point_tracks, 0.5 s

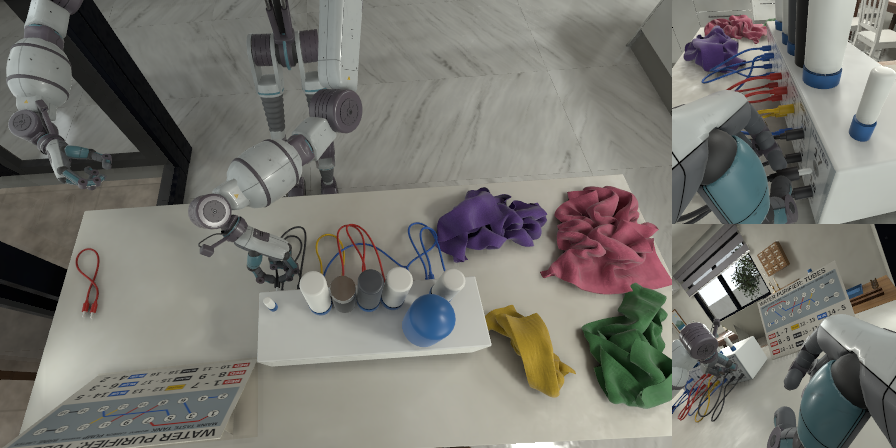R -631 -141 977, 93 20 32, 3 81 -58, 11, tips 24 36 133, 26 80 136, 9 54 93. L -151 149 916, 10 82 56, -99 14 -3, 0, tips 24 -43 133, 27 -71 135, 9 -56 78. Base. Camera 970, -5 -43 -90
0: (56.9, 161.1, 0.938)
1: (109.9, 168.0, 0.986)
2: (106.0, 176.3, 0.968)
3: (0.024, 0.036, 0.133)
4: (0.026, 0.080, 0.136)
5: (0.009, 0.054, 0.093)
10: (267.6, 244.0, 0.849)
11: (273.4, 280.8, 0.916)
12: (281.0, 279.7, 0.917)
13: (0.024, -0.043, 0.133)
14: (0.027, -0.071, 0.135)
15: (0.009, -0.056, 0.078)
base: (0.000, 0.000, 0.000)

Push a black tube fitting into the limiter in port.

0: (56.8, 161.0, 0.938)
1: (109.8, 167.9, 0.986)
2: (105.9, 176.1, 0.967)
5: (0.009, 0.054, 0.092)
10: (267.1, 248.9, 0.839)
11: (273.0, 284.4, 0.910)
12: (280.7, 283.3, 0.910)
13: (0.025, -0.053, 0.128)
14: (0.029, -0.061, 0.130)
